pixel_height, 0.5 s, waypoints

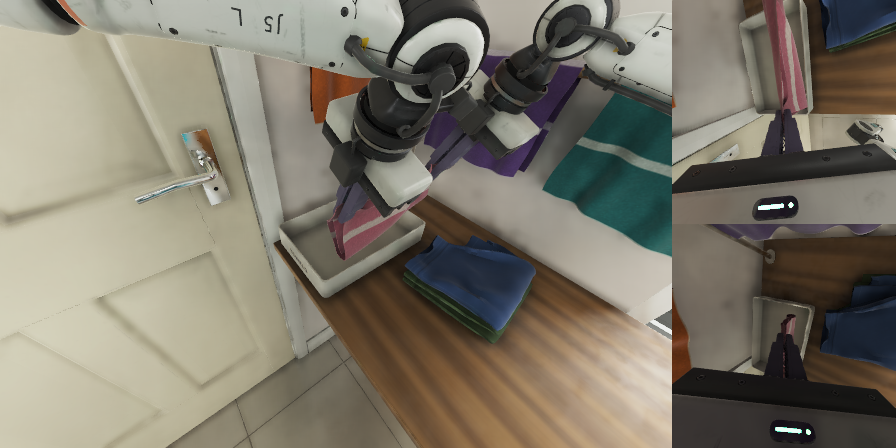R 180 256 430, -31 90 32, 51 43 -74, 4. L 13 255 312, -19 90 39, 53 43 -73, 3. Base. Head 0 42. Camera 466, 0 67 74, 100 0 0

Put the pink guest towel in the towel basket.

R374185111514501508496 L302216110513499510497 B500500500 E499500
